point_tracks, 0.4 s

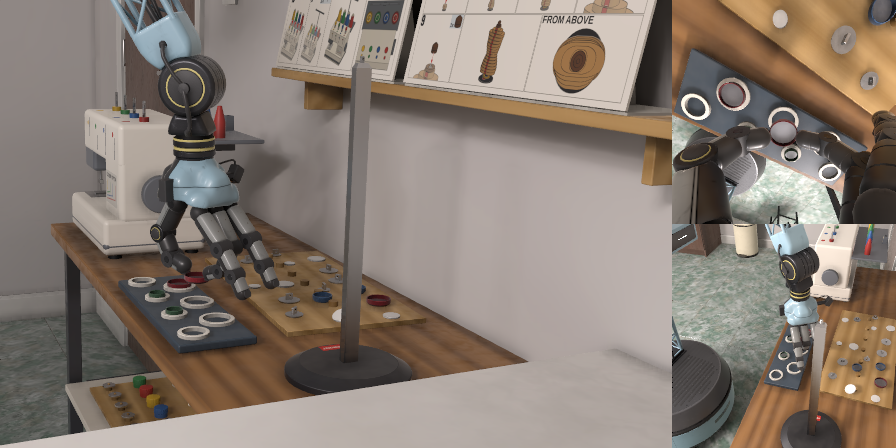R -204 74 1337, -1 97 25, 81 16 -57, 30, tips 0 -28 158, 30 116 164, 0 25 160, -30 116 164. Camera 418, 4 -98 -21
0: (194.6, 193.5, 1.307)
1: (184.6, 269.8, 1.351)
2: (208.8, 276.1, 1.323)
3: (0.000, -0.028, 0.158)
4: (0.030, 0.116, 0.164)
5: (0.000, 0.025, 0.160)
6: (-0.030, 0.116, 0.164)

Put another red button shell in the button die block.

0: (194.5, 207.7, 1.312)
1: (185.4, 283.4, 1.355)
2: (207.9, 289.6, 1.328)
3: (0.000, -0.028, 0.157)
5: (0.000, 0.023, 0.159)
